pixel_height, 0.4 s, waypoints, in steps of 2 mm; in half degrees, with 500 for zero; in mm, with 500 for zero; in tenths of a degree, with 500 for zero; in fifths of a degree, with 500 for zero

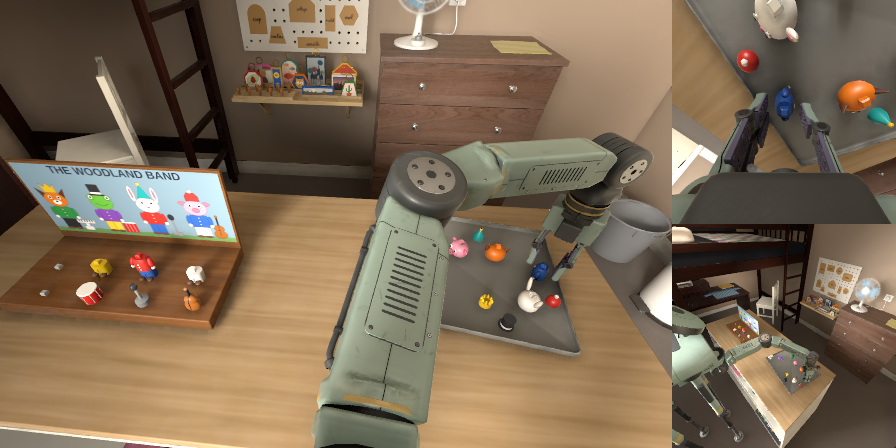R 444 515 452, 0 100 0, -74 0 67, 40. Base. Head 5 42. Camera 1353, 0 67 74, 100 0 0

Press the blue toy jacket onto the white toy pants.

R543265412500500500474 B500500500 E500500
